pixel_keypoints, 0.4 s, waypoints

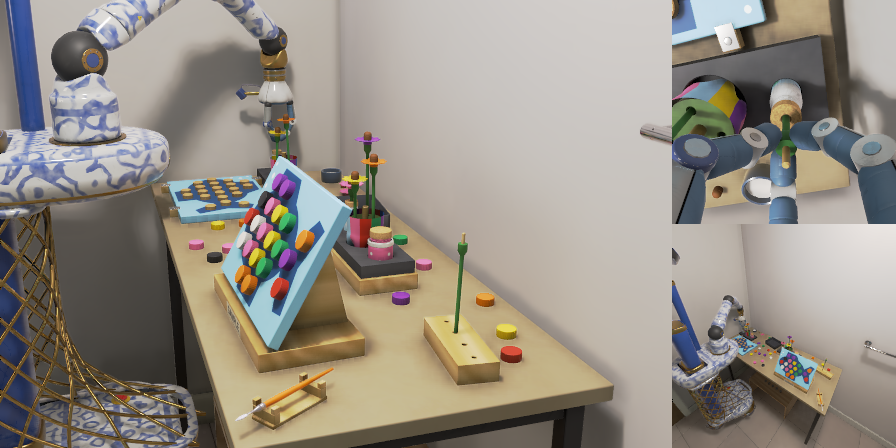R -160 -237 2126, 1 96 29, 44 -27 86, 7, tips 0 -11 146, 11 7 146, -10 5 146. Base. Camera 535, -1 -95 -30

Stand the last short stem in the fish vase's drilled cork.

R439309501439376504442374500t501516491i478488485m520489486 B500500500
